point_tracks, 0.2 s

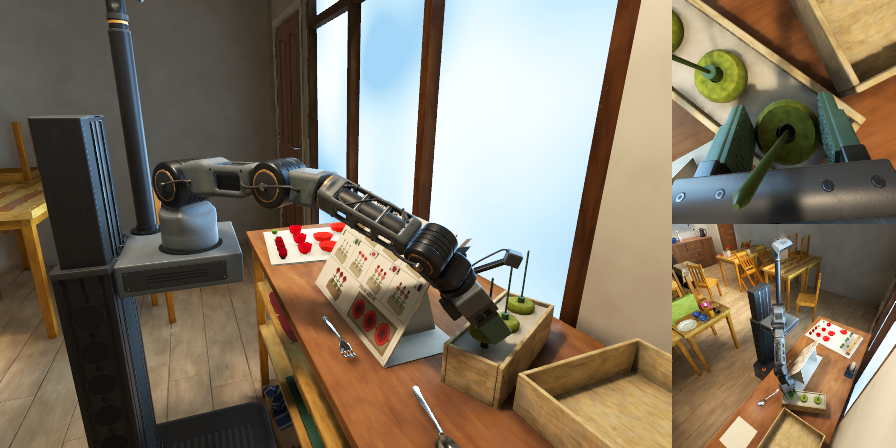R 283 181 712, 64 73 24, 3 29 -96, 57. Base. Camera 500, 0 -96 -28
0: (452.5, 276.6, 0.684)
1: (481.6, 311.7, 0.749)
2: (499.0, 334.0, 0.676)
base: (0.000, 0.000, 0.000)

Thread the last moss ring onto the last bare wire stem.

0: (452.2, 279.8, 0.685)
1: (482.4, 315.9, 0.746)
2: (497.4, 335.5, 0.682)
